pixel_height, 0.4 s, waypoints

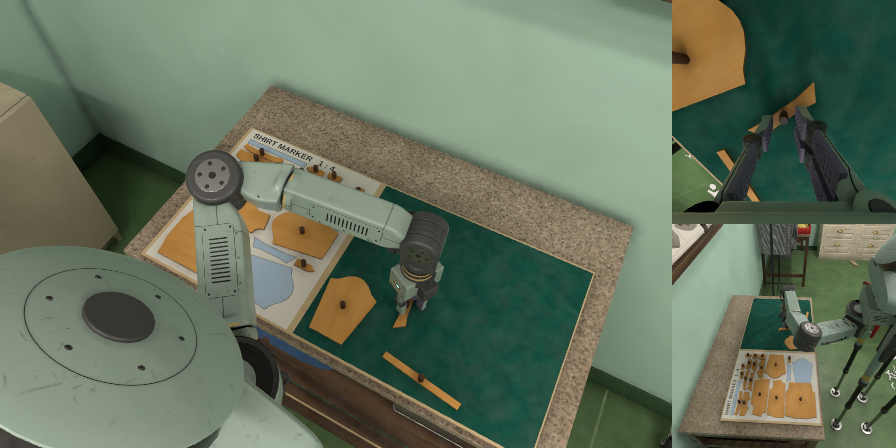R 132 998 464, 0 100 0, 85 0 52, 28. Base. Camera 1042, -1 84 55, 100 2 0

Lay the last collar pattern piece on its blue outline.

R408302039500500500472 B500500500
